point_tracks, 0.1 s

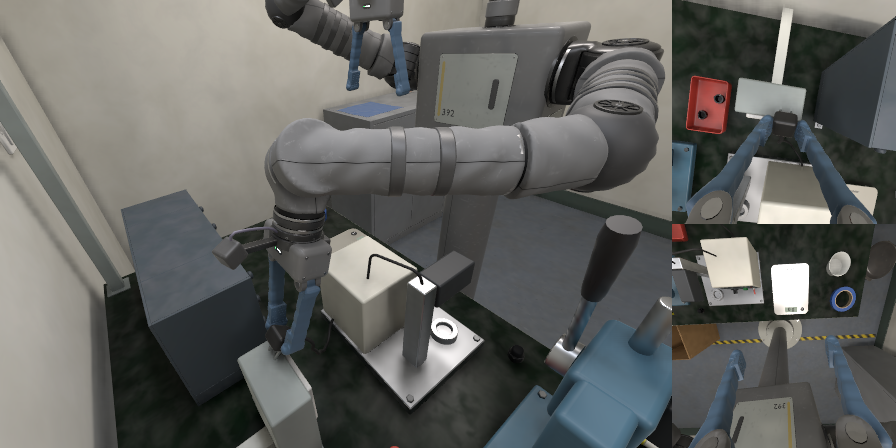R 85 -289 645, 8 84 54, -68 -36 65, 124. L -75 156 448, -16 91 39, -58 -40 71, 36. Camera 553, -7 -84 -54
0: (374.8, 17.4, 0.580)
1: (403.0, 88.3, 0.598)
2: (350.9, 83.6, 0.691)
10: (292.8, 258.7, 0.401)
11: (275.5, 317.6, 0.467)
12: (293.3, 342.4, 0.428)

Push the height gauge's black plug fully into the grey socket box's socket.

0: (374.7, 17.5, 0.579)
1: (402.9, 88.3, 0.598)
2: (350.8, 83.7, 0.691)
10: (287.8, 266.7, 0.402)
11: (282.9, 320.8, 0.477)
12: (299.5, 343.3, 0.441)
